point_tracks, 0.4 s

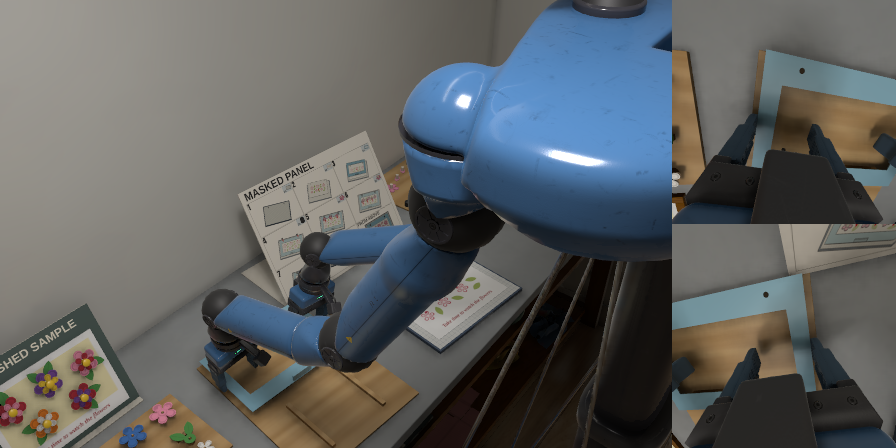R -65 229 1523, -12 78 61, 73 -35 59, 73. L -210 314 1417, 2 69 72, 72 -51 47, 73. Base. Camera 1107, -4 -81 -59
0: (311.8, 285.2, 1.450)
1: (290.8, 332.5, 1.496)
2: (321.5, 314.9, 1.551)
10: (228.4, 339.1, 1.330)
11: (252.9, 358.1, 1.439)
12: (218.4, 384.9, 1.395)
base: (0.000, 0.000, 0.000)

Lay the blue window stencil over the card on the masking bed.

0: (321.6, 271.7, 1.441)
1: (300.0, 319.7, 1.486)
2: (330.2, 302.7, 1.541)
10: (239.5, 324.4, 1.321)
11: (263.5, 344.5, 1.429)
12: (229.4, 371.0, 1.386)
